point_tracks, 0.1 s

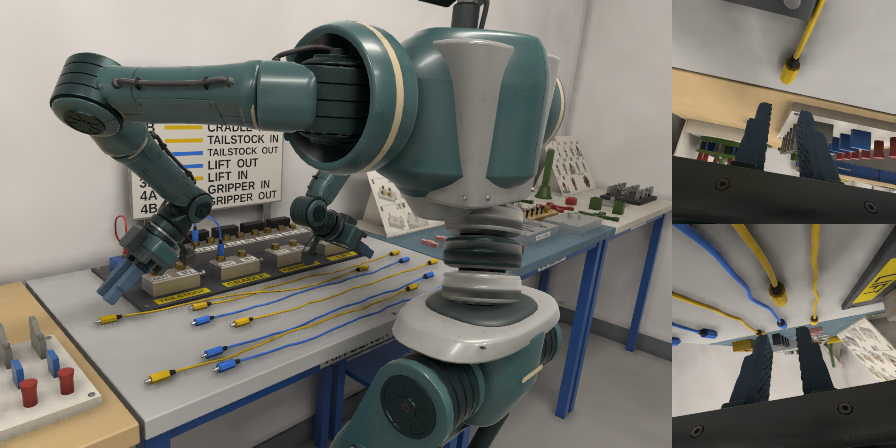R 65 64 1173, 59 43 69, -68 -21 71, 23. L -387 118 848, -59 76 -29, 66 24 -71, 23. Base. Camera 408, 6 -97 -25
0: (332.6, 228.7, 1.090)
1: (369.0, 252.3, 1.158)
2: (356.1, 247.9, 1.188)
10: (156.7, 238.3, 0.882)
11: (112.5, 296.5, 0.832)
12: (104.0, 287.9, 0.863)
base: (0.000, 0.000, 0.000)

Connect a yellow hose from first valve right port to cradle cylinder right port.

0: (332.1, 229.6, 1.092)
1: (368.7, 253.3, 1.159)
2: (355.8, 248.8, 1.189)
10: (156.9, 239.9, 0.883)
11: (112.7, 298.1, 0.833)
12: (104.4, 289.4, 0.865)
